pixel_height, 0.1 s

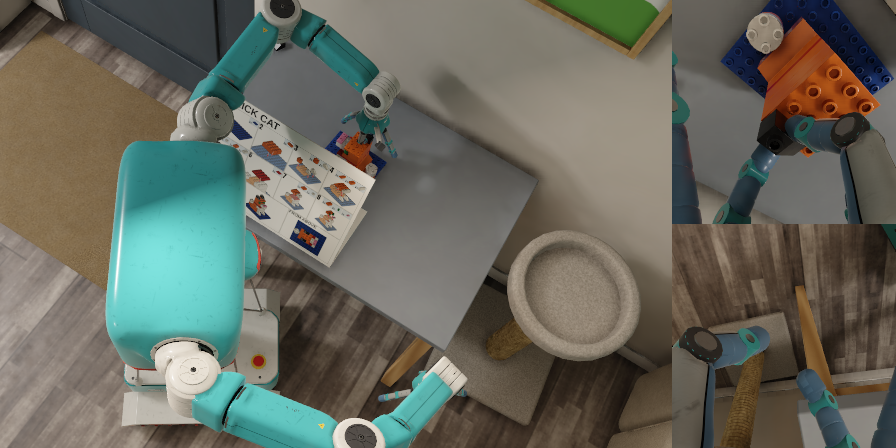R 385 1645 272, 0 100 -1, -8 1 100, 29, tips 0 -21 123, 96 0 109, 0 21 123, -96 0 108. L 262 1599 926, 0 100 0, -59 0 -80, 9, tips 0 10 122, 85 0 118, 0 -12 122, -76 0 122. Base. Camera 1732, 10 92 39, 99 -11 0

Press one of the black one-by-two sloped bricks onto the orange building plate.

R421396087500500500501t500500500m500500500r500500500 L366138125500500500491t500474479i500500500m500537465r500500500 B500500500
